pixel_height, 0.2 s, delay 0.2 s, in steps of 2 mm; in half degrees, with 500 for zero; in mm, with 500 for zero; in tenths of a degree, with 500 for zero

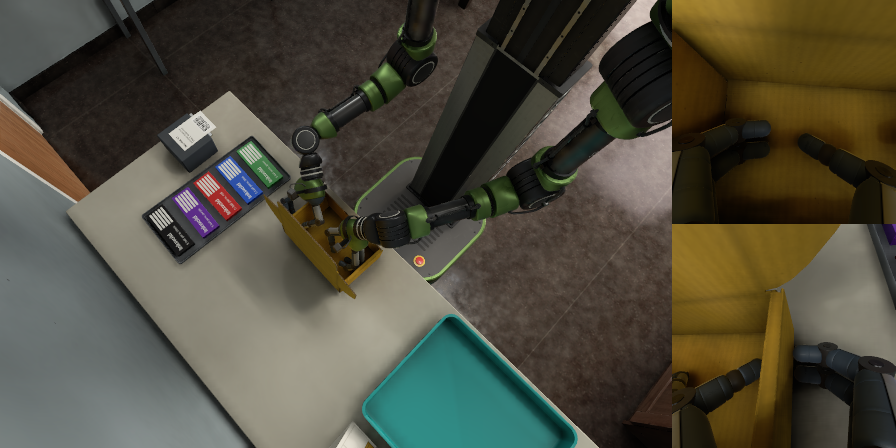R -93 1125 392, -36 73 -58, -75 14 64, 26, tips 0 -26 128, 12 17 129, -12 17 130. L 23 1135 295, -35 88 -32, -66 1 75, 26, tips 0 22 130, 12 -21 130, -12 -21 129. Base. Camera 1943, 2 94 33, 100 -2 0

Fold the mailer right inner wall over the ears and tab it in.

R294223407513517514492t500505499i500497500m500496500 L339257396502500500507t500500500i500500500m500486510 B500500499
